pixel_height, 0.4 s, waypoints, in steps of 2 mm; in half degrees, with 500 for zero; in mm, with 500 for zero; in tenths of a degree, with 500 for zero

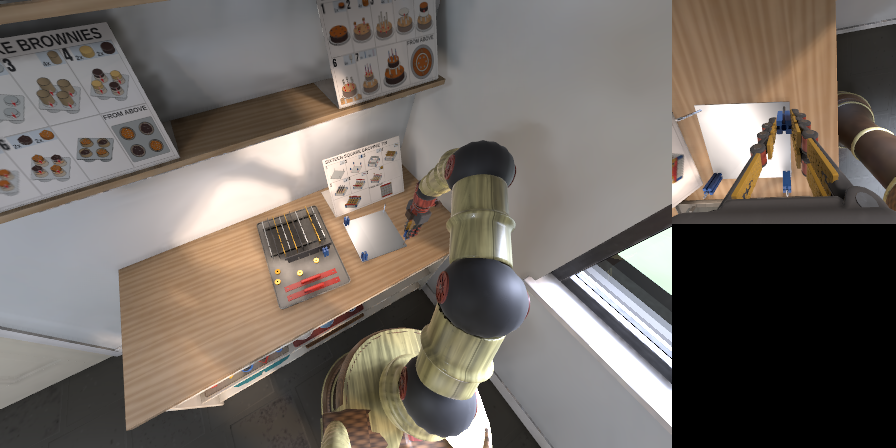R 322 926 590, 0 100 0, 37 0 -93, 21. Base. Camera 1866, 0 83 56, 100 0 0

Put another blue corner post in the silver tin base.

R407232465500500500490 B500500500
